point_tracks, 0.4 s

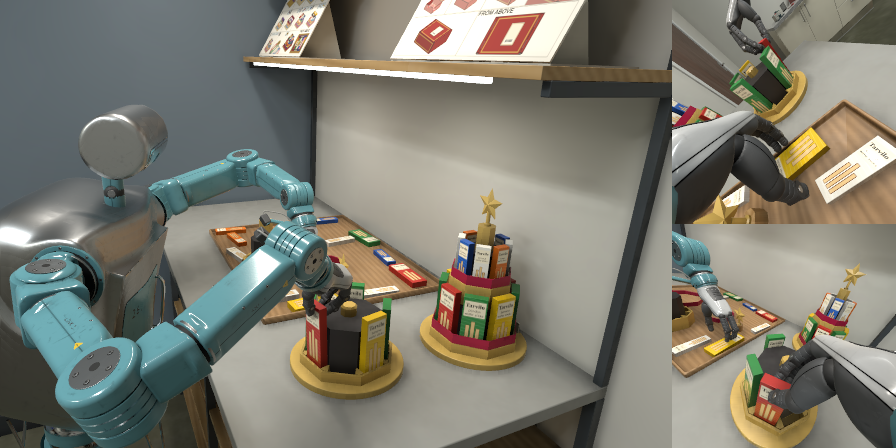R -32 149 871, -27 72 64, 81 -19 56, 11, tips 15 32 125, 21 57 126, 4 59 125. L -66 148 1170, -3 95 33, -49 -30 82, 61, tips 15 -9 125, 21 -85 125, 5 -84 125. Base. Camera 568, 3 -95 -32
0: (335.3, 260.8, 0.795)
1: (310.0, 308.4, 0.863)
2: (324.5, 303.4, 0.880)
3: (0.015, 0.032, 0.125)
4: (0.021, 0.057, 0.126)
5: (0.004, 0.059, 0.125)
10: (308.4, 237.9, 1.131)
11: (300.6, 277.9, 1.204)
12: (315.5, 291.4, 1.137)
13: (0.015, -0.009, 0.125)
14: (0.021, -0.085, 0.125)
15: (0.005, -0.084, 0.125)
base: (0.000, 0.000, 0.000)

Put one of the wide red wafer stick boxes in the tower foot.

0: (338.9, 266.7, 0.802)
1: (314.8, 312.8, 0.872)
2: (324.0, 309.9, 0.883)
3: (0.016, 0.042, 0.122)
4: (0.021, 0.049, 0.123)
5: (0.004, 0.056, 0.124)
10: (308.4, 237.9, 1.132)
11: (300.5, 277.8, 1.204)
12: (315.5, 291.4, 1.137)
